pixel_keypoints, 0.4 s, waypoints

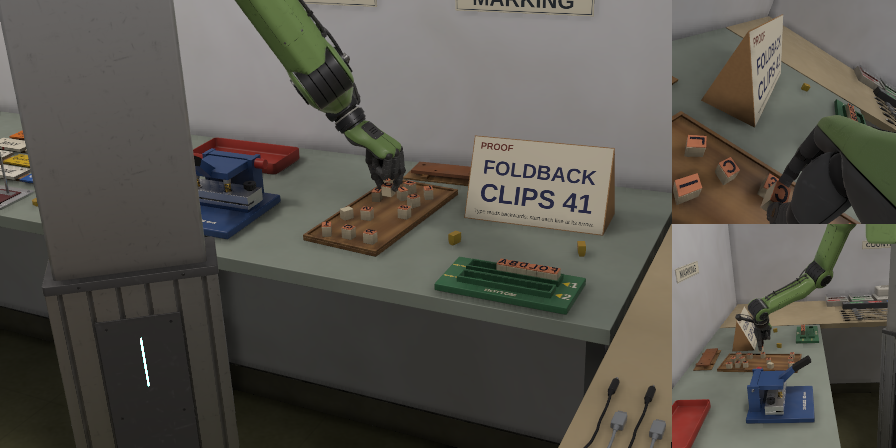R 104 -82 1979, 12 89 45, 84 16 -52, 7, tips 15 32 124, 15 64 125, 7 45 63, -10 42 56. Base. Camera 813, -6 -91 -41

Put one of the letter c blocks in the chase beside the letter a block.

R569358482569438483579438488t501511497i502488496m500500500r500500500 B500500500
